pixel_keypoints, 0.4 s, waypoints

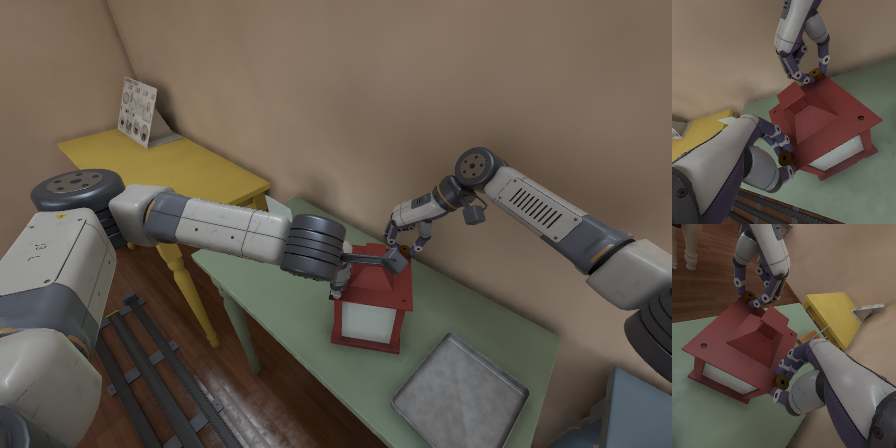R 152 55 633, 1 78 62, -97 -14 18, 16, tips 16 32 124, 23 62 125, 6 63 125, -10 43 56, -22 42 51. L 5 120 553, 0 78 62, -16 62 -77, 15, tips 15 -32 123, 24 -62 125, 6 -63 124, -10 -42 56, -22 -42 51. Base. Camera 1409, 0 -78 -62

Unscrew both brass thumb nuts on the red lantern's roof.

R576469498572536503563535495t498519493i499492497m500488496r500500499l501499500 L501520502501596512501584492t503479493i498510497m500510496r500499499l500500500 B500500500
